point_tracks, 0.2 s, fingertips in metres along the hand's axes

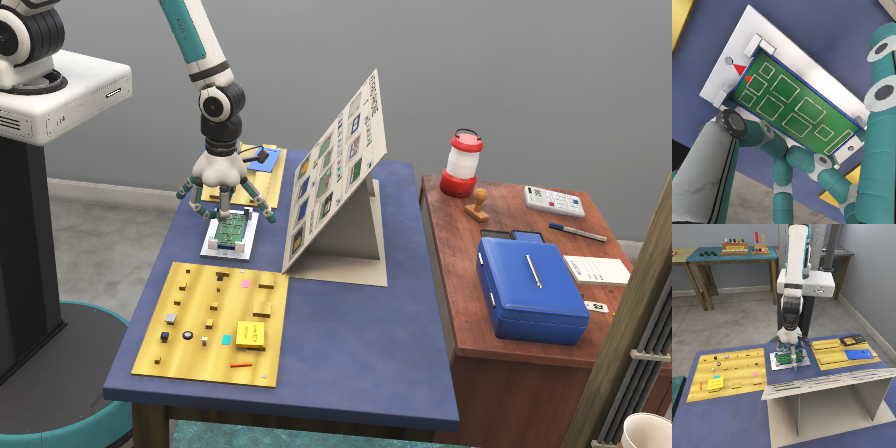R -241 -15 1438, -11 86 50, -29 46 -84, 4, tips 0 -10 132, 104 -34 137, 7 7 133, -7 8 133, -104 -34 137. Base. Camera 786, 12 -85 -51
0: (219.3, 162.9, 1.378)
1: (220.1, 213.0, 1.449)
2: (215.0, 218.2, 1.428)
3 thumb: (0.000, -0.010, 0.132)
4 index: (0.104, -0.034, 0.137)
5 middle: (0.007, 0.007, 0.133)
6 ring: (-0.007, 0.008, 0.133)
7 little: (-0.104, -0.034, 0.137)
base: (0.000, 0.000, 0.000)

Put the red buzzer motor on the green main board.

0: (226.1, 158.3, 1.413)
1: (226.5, 207.9, 1.482)
2: (221.7, 211.9, 1.465)
3 thumb: (0.000, -0.009, 0.131)
4 index: (0.103, -0.034, 0.137)
5 middle: (0.005, 0.006, 0.131)
6 ring: (-0.005, 0.007, 0.131)
7 little: (-0.105, -0.034, 0.136)
